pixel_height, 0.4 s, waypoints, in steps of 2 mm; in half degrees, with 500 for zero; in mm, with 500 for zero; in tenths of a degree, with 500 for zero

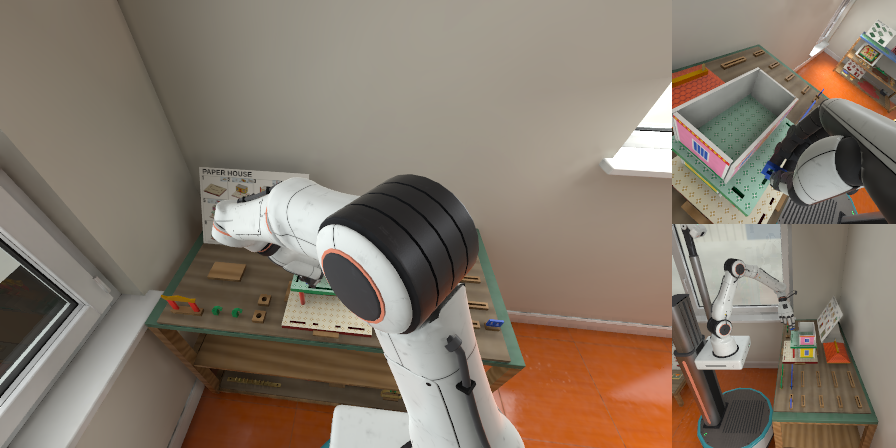R -79 650 474, -6 99 13, 99 5 10, 1, tips 21 56 176, 34 79 178, 9 77 178, -14 61 80, -31 59 72. Base. Camera 1615, 0 70 72, 100 0 0

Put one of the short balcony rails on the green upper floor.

R294271472508524494499t502518493i498491497m499491496r500500500l501500501 B500500500
